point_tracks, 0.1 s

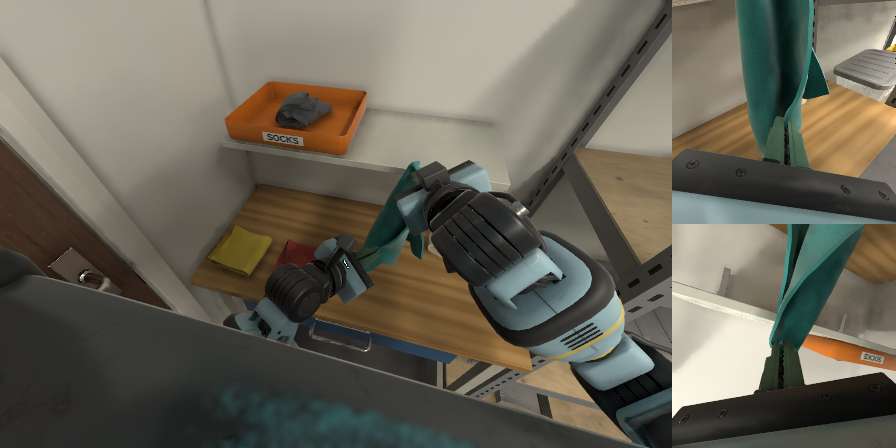R 141 -78 449, 0 -45 89, -88 43 21, 3. L 80 62 564, 70 -22 68, 53 80 -28, 3. Base. Head 15 47. Camera 1443, 0 -68 -73
0: (446.5, 203.9, 0.342)
1: (426.4, 172.9, 0.447)
2: (413.2, 179.3, 0.452)
10: (332.9, 271.8, 0.482)
11: (376.2, 256.9, 0.561)
12: (370.0, 247.9, 0.568)
base: (0.000, 0.000, 0.000)
head: (0.261, 0.822)

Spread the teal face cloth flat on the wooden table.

0: (454.9, 205.3, 0.341)
1: (431.0, 175.5, 0.447)
2: (417.4, 181.1, 0.450)
10: (332.6, 269.6, 0.477)
11: (374.2, 255.4, 0.561)
12: (368.8, 245.5, 0.565)
